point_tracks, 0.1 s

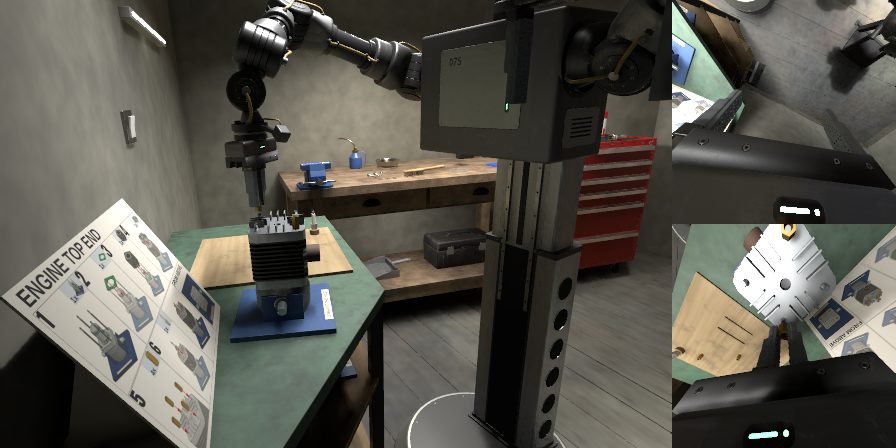R -158 -50 801, 4 95 30, -40 29 -87, 12. L 210 -116 337, 4 95 30, 51 23 -83, 110. Base. Camera 425, -4 -95 -30
0: (251.0, 138.2, 0.766)
1: (261.7, 196.6, 0.815)
2: (252.6, 200.3, 0.787)
10: (603.9, -79.5, 0.302)
11: (674.7, 81.9, 0.283)
12: (513.9, 90.0, 0.391)
base: (0.000, 0.000, 0.000)

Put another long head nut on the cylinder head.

0: (251.0, 139.4, 0.766)
1: (260.1, 198.4, 0.810)
2: (254.4, 200.7, 0.793)
10: (602.7, -79.2, 0.302)
11: (673.5, 82.1, 0.284)
12: (513.1, 90.2, 0.391)
